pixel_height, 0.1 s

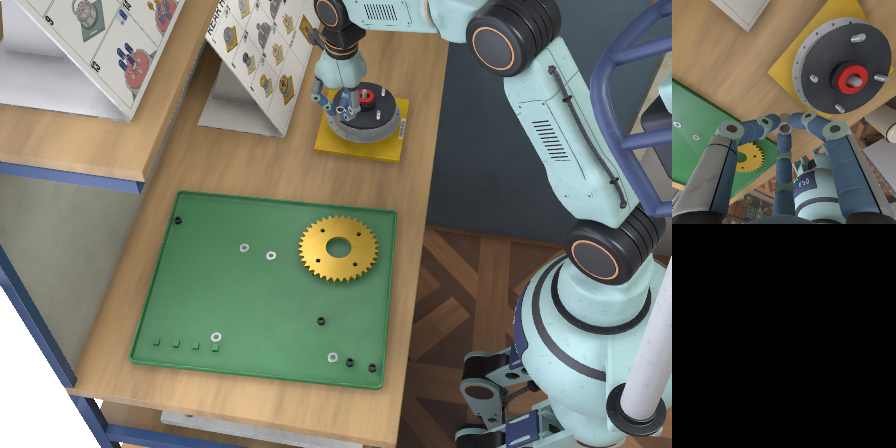R 19 1110 1094, 0 100 0, 100 0 7, 13, tips 0 -14 146, 13 7 147, -13 8 146. Base. Camera 1255, 1 81 59, 100 -1 0

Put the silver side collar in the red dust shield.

R353090145500503500487t500506497i491495495m510496495 B500500500
